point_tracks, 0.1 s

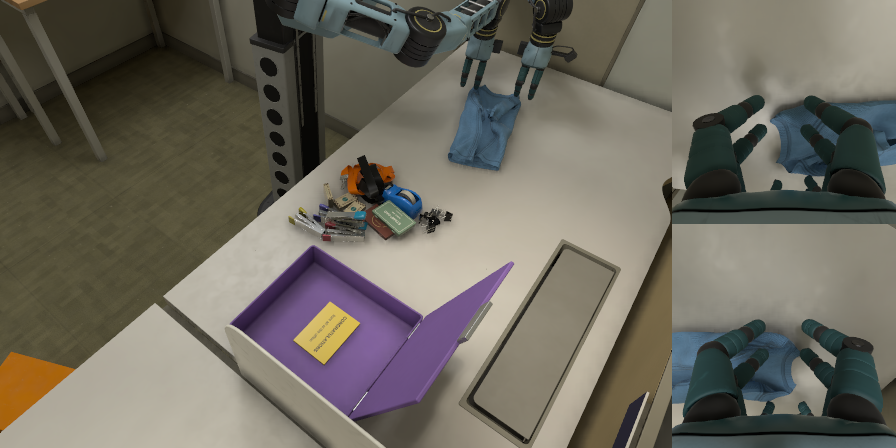R 380 -410 1340, 1 59 81, 34 -76 56, 37, tips 19 -27 131, 19 26 131, -19 27 131, -19 -26 131. L 521 -373 1308, 2 65 76, -45 69 -57, 40, tips 19 28 131, 19 -28 131, -19 -28 131, -19 28 131. Base. Camera 1563, 0 -64 -77
0: (481.2, 37.9, 1.243)
1: (469.1, 82.7, 1.324)
2: (472.7, 70.7, 1.355)
3: (0.019, -0.027, 0.131)
4: (0.019, 0.026, 0.131)
5: (-0.019, 0.027, 0.131)
6: (-0.019, -0.026, 0.131)
10: (538.8, 45.9, 1.217)
11: (523.1, 92.5, 1.291)
12: (528.0, 81.1, 1.325)
13: (0.019, 0.028, 0.131)
14: (0.019, -0.028, 0.131)
15: (-0.019, -0.028, 0.131)
16: (-0.019, 0.028, 0.131)
base: (0.000, 0.000, 0.000)

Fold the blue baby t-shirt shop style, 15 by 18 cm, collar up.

0: (480.7, 39.9, 1.249)
1: (468.6, 84.5, 1.330)
2: (472.2, 72.6, 1.362)
10: (537.9, 48.1, 1.223)
11: (522.3, 94.4, 1.297)
12: (527.2, 82.8, 1.331)
base: (0.000, 0.000, 0.001)
